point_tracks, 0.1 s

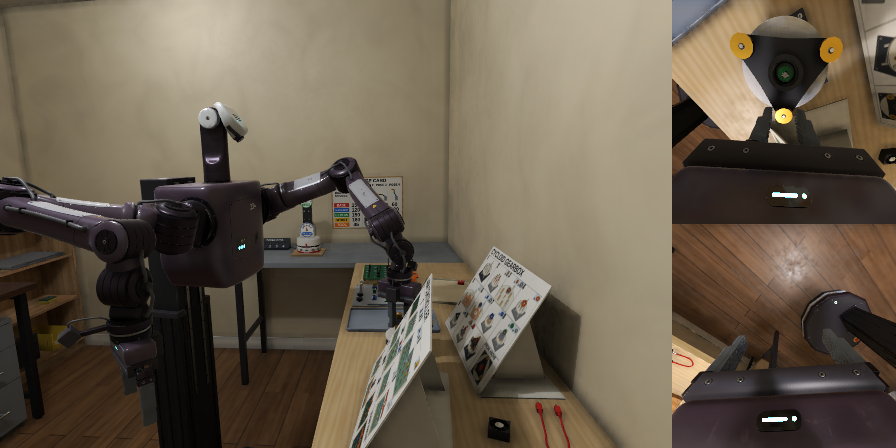R -343 308 698, 3 99 15, -65 -10 75, 110. L 174 274 1096, 3 99 15, 78 7 -63, 33. Base. Camera 545, -3 -99 -15
0: (130.4, 334.8, 0.679)
1: (149.4, 417.0, 0.649)
2: (128.4, 384.9, 0.747)
10: (398.5, 280.8, 1.078)
11: (407.4, 325.5, 1.079)
12: (390.3, 321.0, 1.112)
base: (0.000, 0.000, 0.000)

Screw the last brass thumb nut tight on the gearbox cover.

0: (130.5, 334.7, 0.680)
1: (149.5, 417.0, 0.649)
2: (128.4, 384.8, 0.747)
10: (398.5, 280.8, 1.078)
11: (408.3, 325.7, 1.077)
12: (389.4, 320.8, 1.114)
